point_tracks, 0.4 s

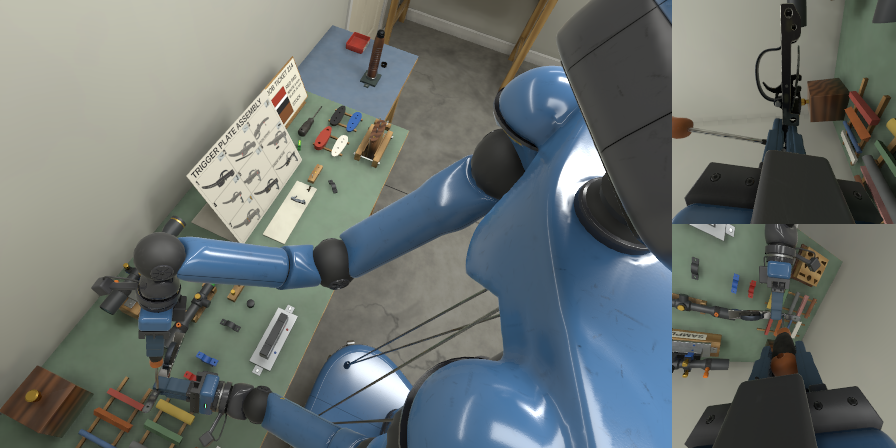R -338 220 757, -29 76 58, 20 64 -74, 33. L -388 358 889, -97 -23 -9, -24 75 62, 7. Base. Camera 1150, 12 -54 -84
0: (157.3, 298.3, 0.687)
1: (157.3, 328.0, 0.776)
2: (153.8, 352.0, 0.737)
10: (213.6, 394.9, 0.900)
11: (159.9, 387.6, 0.898)
12: (159.4, 381.4, 0.880)
base: (0.000, 0.000, 0.000)

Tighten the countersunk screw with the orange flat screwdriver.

0: (153.7, 299.9, 0.686)
1: (153.9, 331.7, 0.772)
2: (151.1, 351.4, 0.740)
10: (213.7, 394.8, 0.900)
11: (159.8, 386.7, 0.895)
12: (159.5, 382.2, 0.882)
